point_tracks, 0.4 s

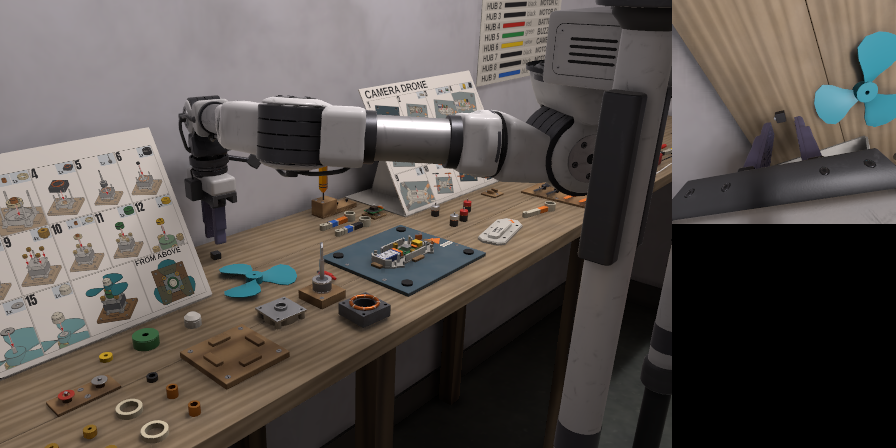R -225 19 1205, 1 93 36, 58 29 -77, 30. Base. Camera 504, 0 -93 -36
0: (209.2, 171.3, 1.161)
1: (208.7, 229.0, 1.224)
2: (220.3, 237.1, 1.186)
base: (0.000, 0.000, 0.000)

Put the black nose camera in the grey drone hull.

0: (208.9, 177.3, 1.169)
1: (208.4, 234.3, 1.232)
2: (219.9, 242.5, 1.194)
